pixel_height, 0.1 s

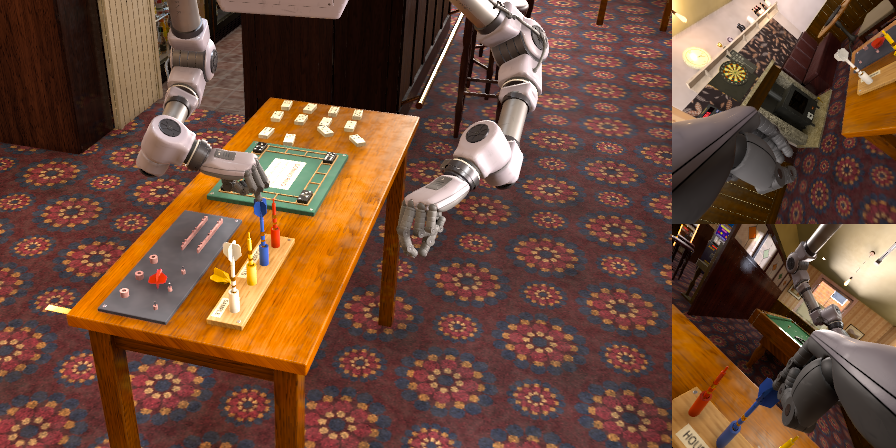R -141 767 1350, 42 91 -1, 91 -42 0, 0, tips 21 44 80, 20 46 124, 5 44 74, -11 40 66, -27 37 59. L 160 727 1109, -12 90 -41, 85 31 43, 12, tips 15 -33 124, 22 -61 125, 5 -60 125, -11 -40 66, -27 -38 59. Base. Camera 940, 1 52 85, 100 -2 0

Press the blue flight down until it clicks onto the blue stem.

R257201158501500503500t499501500i499483491m500500500r500500500l500500500 L415247213500500500501t500500500i500501500r500500500l500500500 B500500500
